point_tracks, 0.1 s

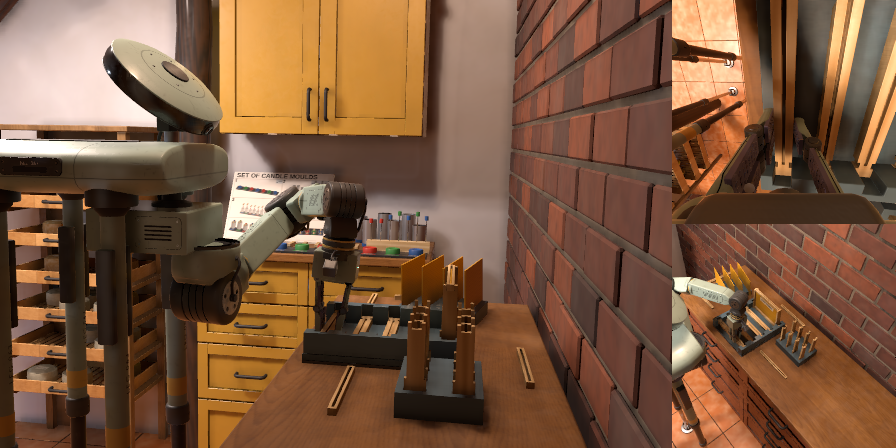R -13 196 1375, -11 98 14, 98 13 -15, 24. Base. Camera 411, 2 -99 -12
0: (335.3, 263.7, 1.358)
1: (317.5, 322.0, 1.378)
2: (339.3, 325.5, 1.371)
base: (0.000, 0.000, 0.000)

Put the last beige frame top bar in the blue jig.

0: (335.2, 266.2, 1.359)
1: (323.3, 325.5, 1.377)
2: (333.3, 327.1, 1.374)
